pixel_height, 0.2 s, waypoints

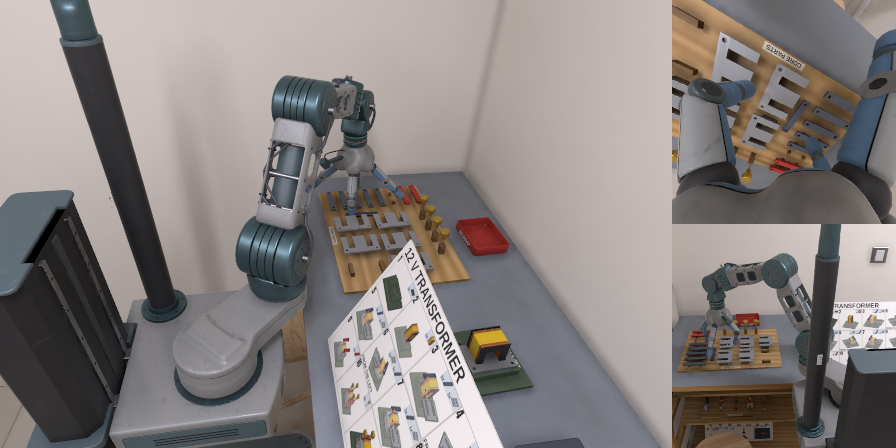R 61 654 1000, 2 100 -1, 13 0 99, 101, tips 0 -60 157, 124 0 138, 0 60 157, -124 0 138. Base. Camera 764, 1 60 80, 100 -2 0

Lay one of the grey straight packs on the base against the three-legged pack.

R342188100500483499501t500500500i500500500m500500500r500500500 B500500500
